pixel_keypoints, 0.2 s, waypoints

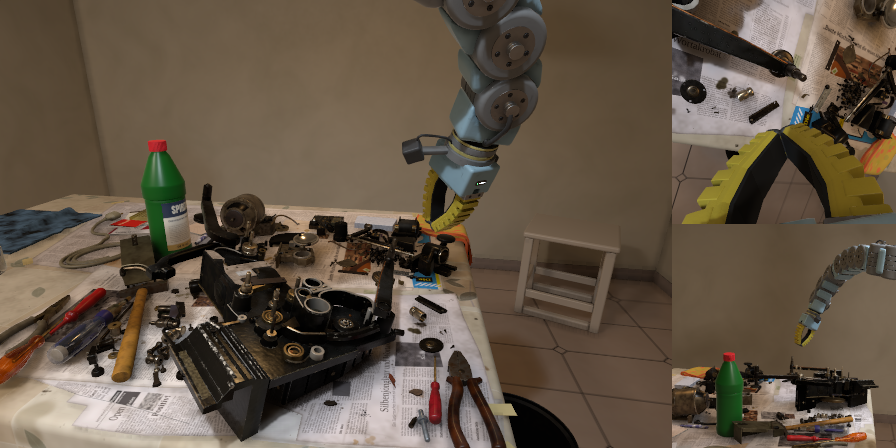R 159 -2 642, -17 72 67, -41 -67 62, 0. Base. Camera 380, 0 -95 -32

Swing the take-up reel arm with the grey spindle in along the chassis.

R620443499597534508591516512 B500500500
